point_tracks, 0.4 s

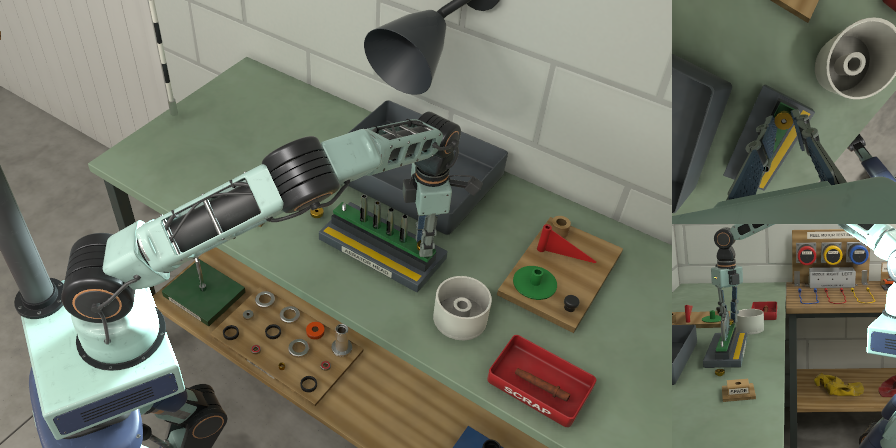R 182 34 1547, 1 69 72, 10 72 -69, 29. Base. Camera 2025, -1 -70 -71
0: (428.2, 197.9, 1.460)
1: (421.4, 231.1, 1.564)
2: (425.8, 248.6, 1.530)
base: (0.000, 0.000, 0.000)

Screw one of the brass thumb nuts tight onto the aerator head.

0: (428.5, 198.4, 1.459)
1: (431.4, 235.3, 1.555)
2: (416.7, 245.4, 1.536)
